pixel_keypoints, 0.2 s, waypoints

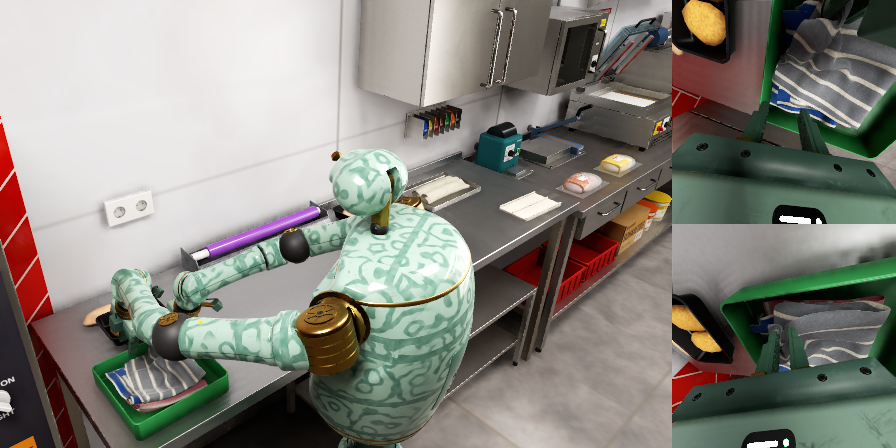R -430 325 1517, -32 79 52, 65 58 -50, 14. L -533 306 1432, -25 78 57, 65 58 -50, 40. Base. Camera 1105, 3 -88 -48

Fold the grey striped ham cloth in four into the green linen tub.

R351628503338666505347684500 L295628500298689500287665500 B500500500
